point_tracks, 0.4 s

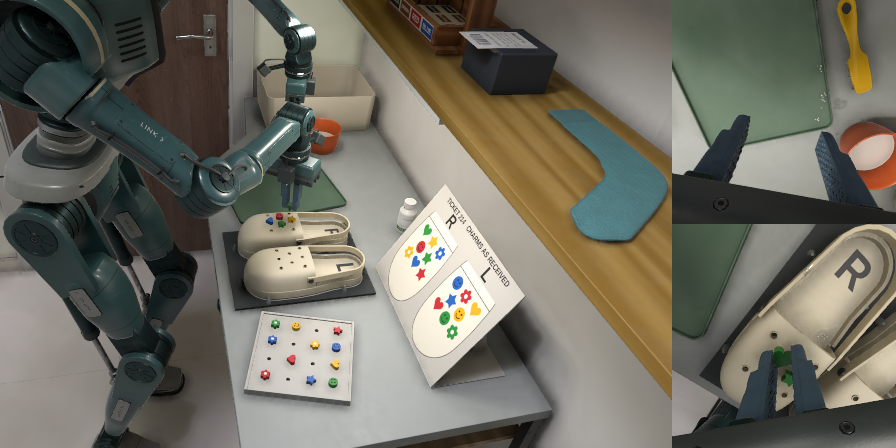R -102 -48 1278, -10 79 60, 92 30 -24, 14. L -106 -271 1460, -10 78 62, 3 -62 79, 60. Base. Camera 868, 10 -79 -61
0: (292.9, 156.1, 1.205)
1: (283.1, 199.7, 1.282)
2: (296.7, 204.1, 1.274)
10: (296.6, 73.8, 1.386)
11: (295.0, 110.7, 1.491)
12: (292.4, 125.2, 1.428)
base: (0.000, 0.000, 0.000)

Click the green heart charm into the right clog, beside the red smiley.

0: (292.5, 153.3, 1.214)
1: (285.7, 197.5, 1.289)
2: (293.7, 200.0, 1.285)
10: (296.6, 73.8, 1.386)
11: (295.0, 110.7, 1.491)
12: (292.4, 125.3, 1.428)
